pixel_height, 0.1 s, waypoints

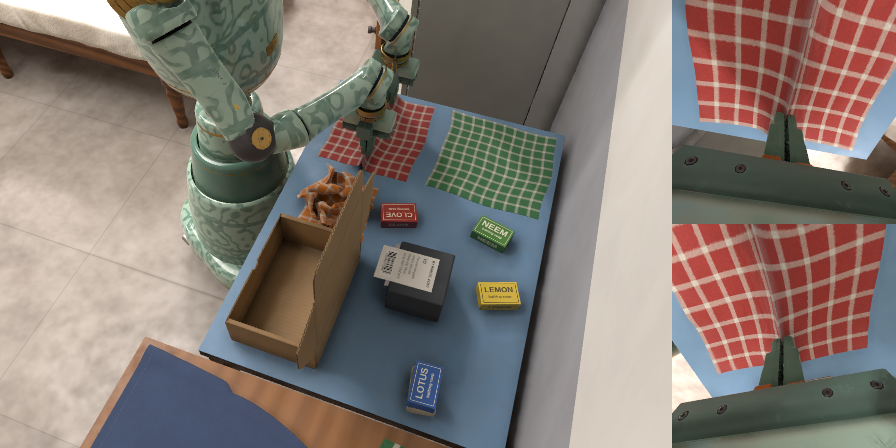R 75 1033 921, -1 100 -1, 94 0 -34, 2. L 139 1033 1093, -1 100 0, -94 0 35, 2. Base. Camera 1063, 0 83 56, 100 0 0

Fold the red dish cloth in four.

R370139065500500500501 L393087065500500500501 B500500500
